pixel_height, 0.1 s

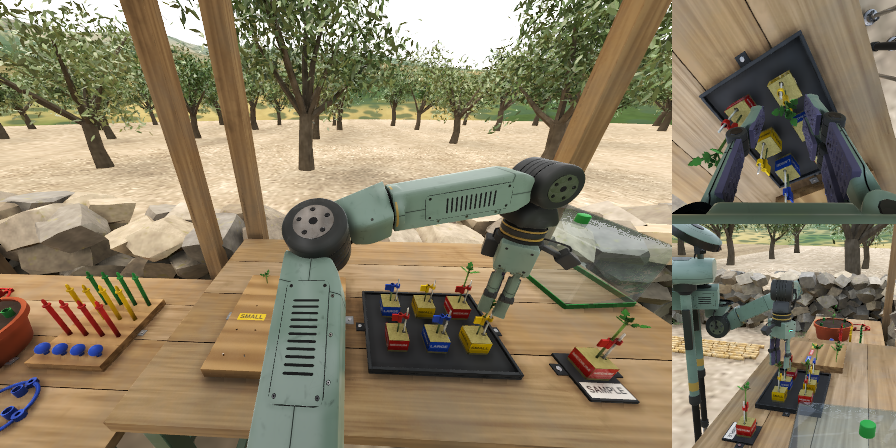R 325 349 342, 0 100 -1, -54 -1 -84, 42. Base. Camera 479, 0 46 89, 100 0 0

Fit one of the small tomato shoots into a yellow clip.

R493297131502500502500 B500500500
